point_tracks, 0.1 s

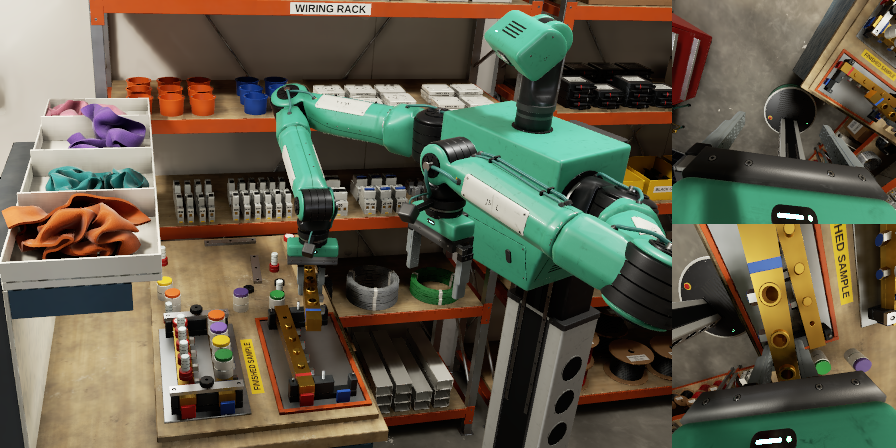R -59 148 1784, -6 91 41, -99 -2 -11, 32. L 169 88 1339, -6 90 43, -55 -39 74, 110. Base. Camera 1039, 6 -90 -43
0: (311.9, 240.6, 1.734)
1: (320.5, 288.2, 1.787)
2: (297.8, 287.9, 1.781)
10: (442.1, 210.4, 1.288)
11: (410.2, 258.3, 1.387)
12: (459.6, 291.4, 1.292)
base: (0.000, 0.000, 0.000)

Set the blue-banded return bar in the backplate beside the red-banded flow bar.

0: (322.7, 249.6, 1.707)
1: (324.1, 297.0, 1.760)
2: (315.2, 297.5, 1.755)
10: (442.6, 210.7, 1.288)
11: (410.6, 258.5, 1.387)
12: (460.0, 291.7, 1.291)
